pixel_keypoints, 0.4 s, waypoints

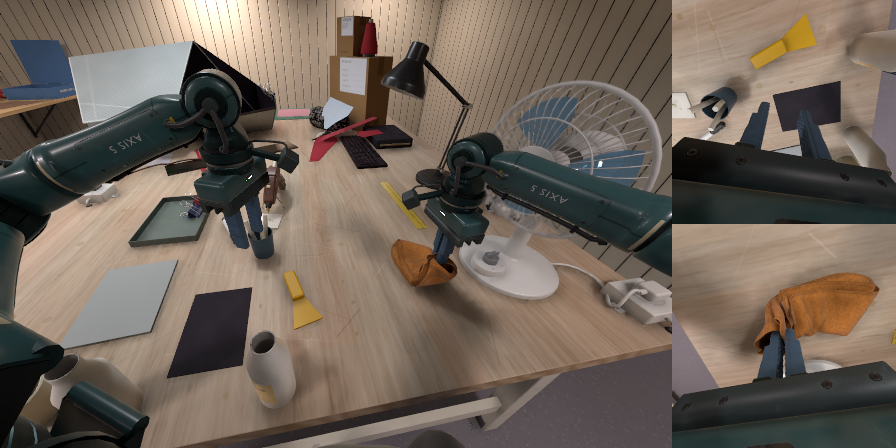R 211 64 501, 0 81 59, -23 -58 78, 5. L -149 15 427, 0 81 59, -27 57 -78, 36. Base. Head 20 36. Camera 1203, 0 -81 -59

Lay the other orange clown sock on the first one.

R605455585591526598585511598 L395414501404527500421498500 B500500500
